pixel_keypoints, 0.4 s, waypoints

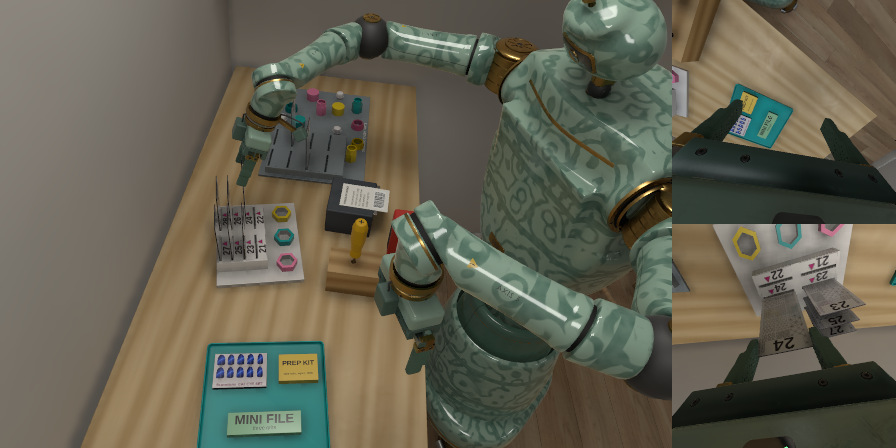R -201 -118 1137, -40 70 59, 15 69 -71, 68. L 92 159 791, -8 68 73, 30 71 -63, 110. Base. Camera 955, 8 -68 -73

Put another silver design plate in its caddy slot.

R423358509405408505406442512 L575586500 B500500500
